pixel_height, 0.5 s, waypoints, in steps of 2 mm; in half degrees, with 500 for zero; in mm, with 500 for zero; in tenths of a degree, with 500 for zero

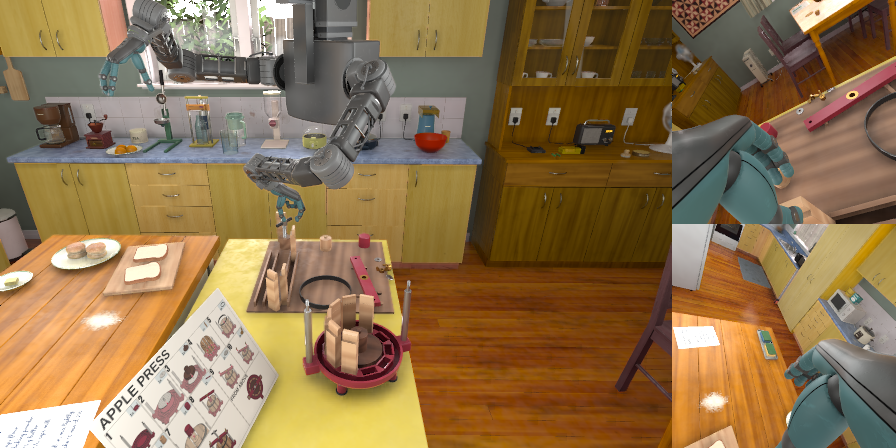R -584 167 1225, 0 100 0, -67 0 -74, 96, tips 15 -12 123, 21 106 124, 4 106 125, -13 107 122. L -166 638 1368, -1 100 -1, -97 -1 -22, 31, tips 15 -24 124, 23 -70 125, 6 -70 125, -10 -40 66. Base. Camera 1692, 0 44 90, 100 0 0

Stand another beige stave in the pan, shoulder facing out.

R130088763500500500500 L290221513500520500501t500500500i500500500m500500500r500500500 B500500500
